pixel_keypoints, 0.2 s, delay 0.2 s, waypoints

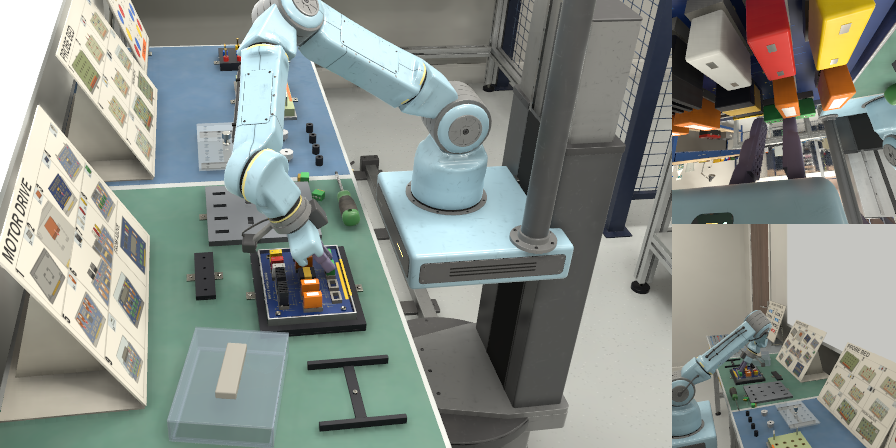R -18 52 1389, 53 66 53, -16 -54 83, 20. Base. Camera 852, 4 -84 -54

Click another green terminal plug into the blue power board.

R447470499490555498486531500 B500500500
